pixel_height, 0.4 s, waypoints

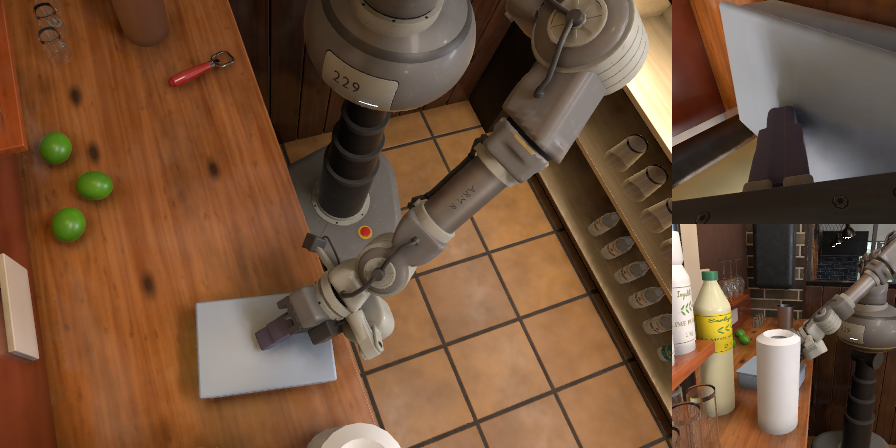R -12 759 139, -67 67 -32, 60 75 28, 0. Camera 834, 11 91 39, 99 -12 0

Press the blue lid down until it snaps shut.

R280322143500500500540
